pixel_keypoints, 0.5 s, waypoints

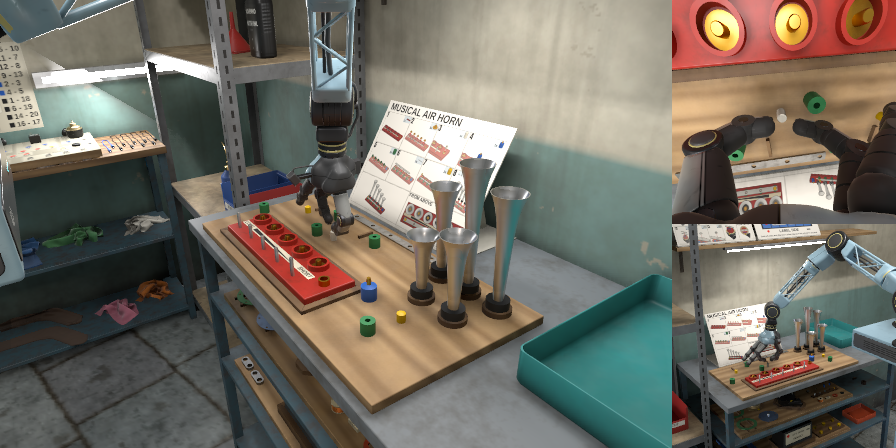R -8 4 1111, 0 87 50, -41 -46 79, 21, tips 0 -23 158, 30 125 157, 0 21 160, -30 124 157. Base. Camera 523, -4 -91 -42

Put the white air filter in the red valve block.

R496440508498515512494506503t500505500i500500500m500493500r500499500 B500500500
